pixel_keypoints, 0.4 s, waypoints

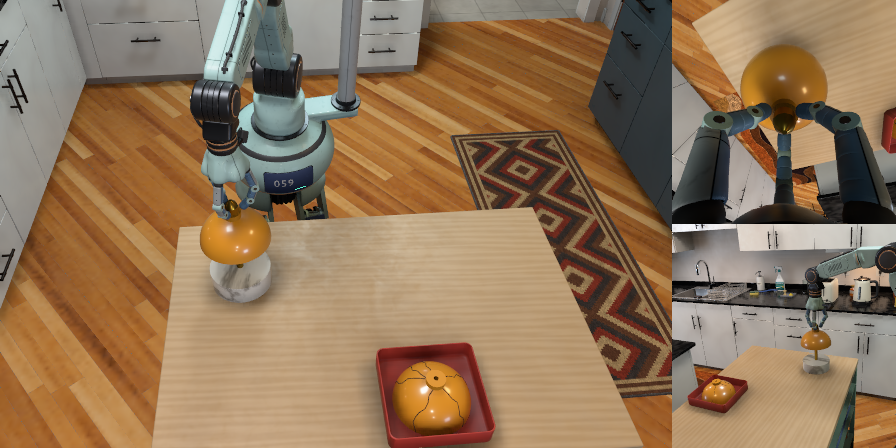R -219 -40 1293, -1 72 69, 69 51 -52, 33, tips 0 -25 147, 21 12 146, -21 13 146. Base. Camera 1115, 1 -72 -70

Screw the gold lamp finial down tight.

R388402500383471488406470512t500500500i500500500m501500500 B501500500
